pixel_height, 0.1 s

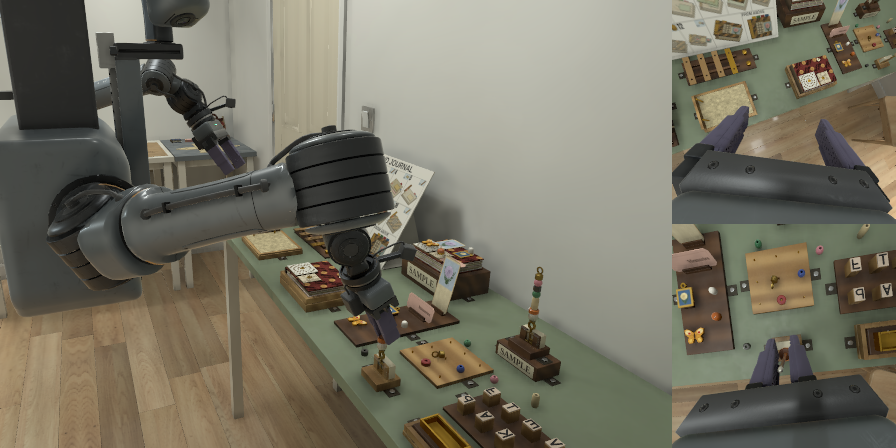R 100 480 850, 38 91 19, 46 0 -89, 18. L -259 293 1358, 58 81 -10, -9 -5 -99, 94. Base. Camera 572, 1 31 95, 100 -2 0

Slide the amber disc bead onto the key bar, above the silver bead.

R386330092500500500511 B500500500
